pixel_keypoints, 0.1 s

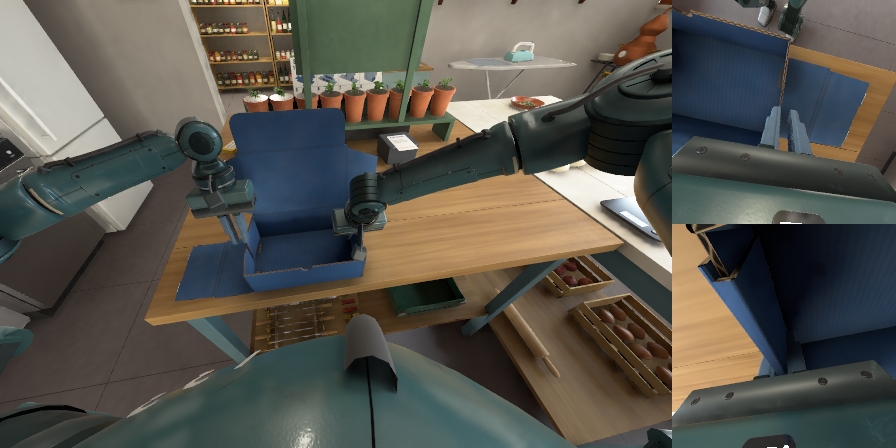R 43 25 584, -6 36 93, -99 12 -11, 9. L -210 28 494, 7 80 59, -98 15 -9, 12. Base. Head 6 46. Camera 472, 0 -70 -72

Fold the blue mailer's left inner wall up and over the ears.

R524485501520512499512514501 L347442430378513468389509462 B500500500
